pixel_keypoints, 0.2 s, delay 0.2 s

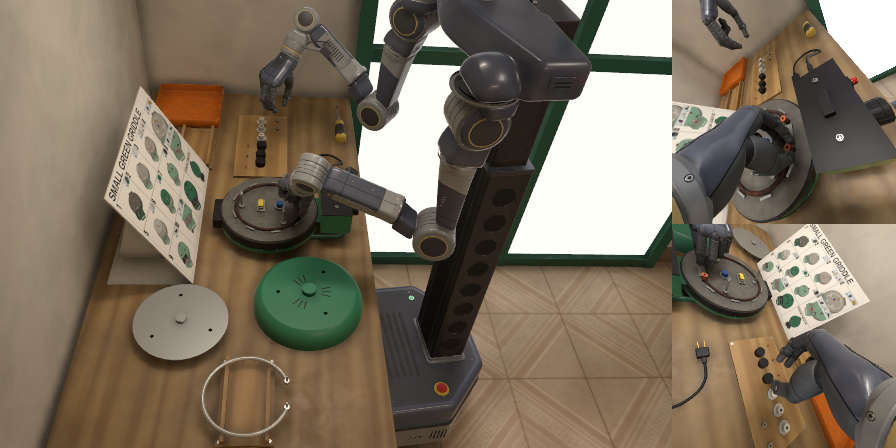R -159 -330 1670, -8 72 69, -68 47 -57, 28, tips 15 25 125, 24 68 125, 6 68 125, -10 40 66, -21 39 60. L -86 -37 1490, -8 72 69, 27 68 -68, 10, tips 15 -34 124, 24 -59 125, 6 -58 125, -10 -40 66, -21 -39 59. Base. Camera 1092, 8 -72 -69

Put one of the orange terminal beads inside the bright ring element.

R443263500447318499437325501t500500500i500500500m500500500r500500500l500500500 L467420500466480502463471498t500498500i499502500m500506500r500500500l501500500 B500500500
